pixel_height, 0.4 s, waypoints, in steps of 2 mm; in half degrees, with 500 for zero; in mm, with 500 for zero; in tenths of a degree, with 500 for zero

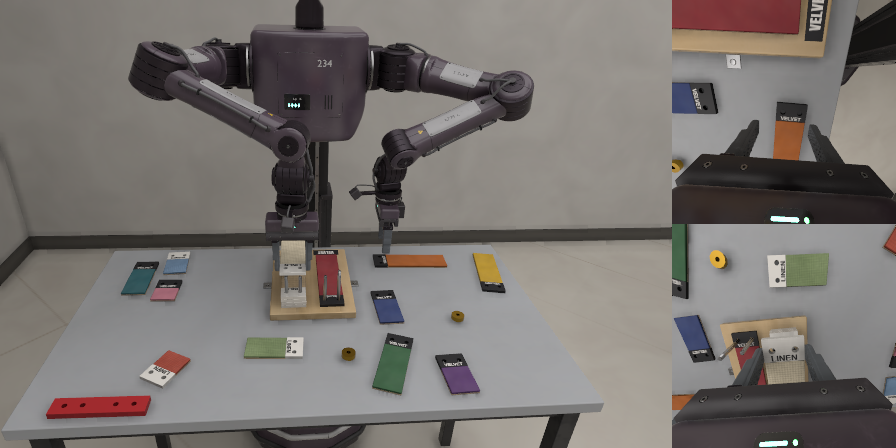R -80 578 896, 0 100 -1, -100 0 -8, 57. L 149 639 1115, 0 100 -1, -4 1 100, 70. Base. Camera 1553, 1 47 88, 100 -3 0

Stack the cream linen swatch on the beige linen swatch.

R292266486501500500490 L383242457500500500500 B474500500
